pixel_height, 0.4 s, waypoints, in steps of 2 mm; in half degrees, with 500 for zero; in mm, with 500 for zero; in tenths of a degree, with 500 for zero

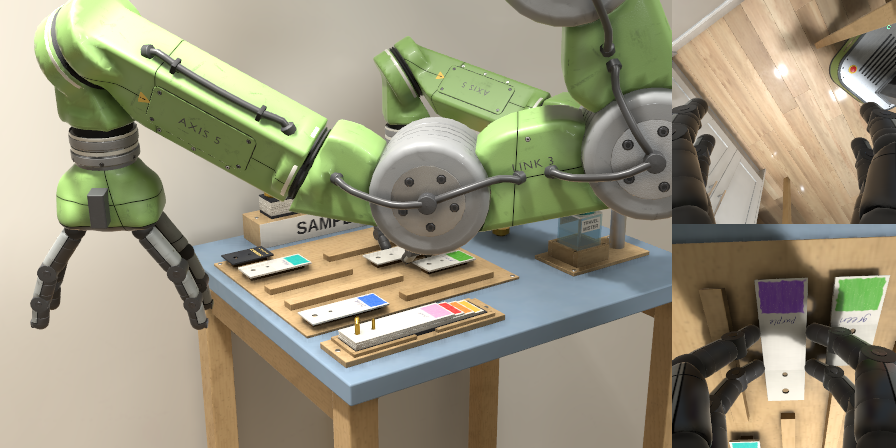R 88 507 1309, 0 100 0, 50 0 -87, 38, tips 18 -27 146, 18 27 147, -18 27 147, -18 -27 147. L -212 381 846, -2 100 8, 100 2 -2, 126, tips 18 74 147, 18 -74 147, -18 -74 147, -18 74 147. Base. Camera 1368, -1 34 94, 100 3 0

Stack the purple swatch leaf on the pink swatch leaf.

R405227447500500500498t500501500i500498500m500498500r500502500 L122305494500500500500 B500500500
